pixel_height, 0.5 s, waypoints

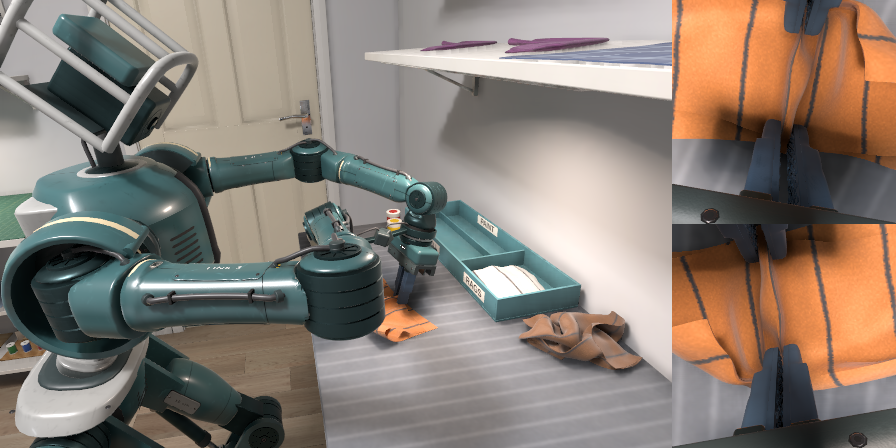R 18 481 714, 28 95 16, 43 2 -90, 2. L 97 482 748, -26 96 -9, -33 0 94, 7. Base. Camera 498, -3 39 92, 100 7 0

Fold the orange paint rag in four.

R361304024499502500498 L400292023500498500497 B500500500
